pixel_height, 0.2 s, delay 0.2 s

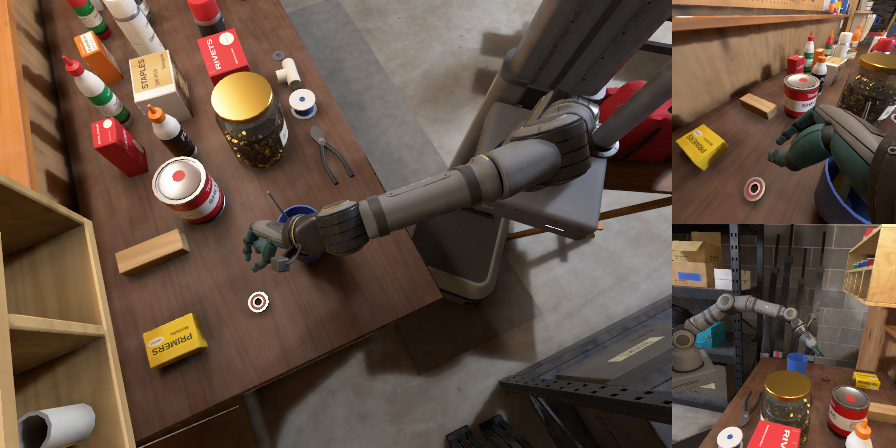R -171 597 162, -49 74 -46, -60 10 79, 5, tips 13 27 105, 13 51 105, 5 36 62. Camera 743, -4 93 36, 100 4 0

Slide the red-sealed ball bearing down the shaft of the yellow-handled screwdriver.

R256274120508499496534t500477500i500524500m500500501
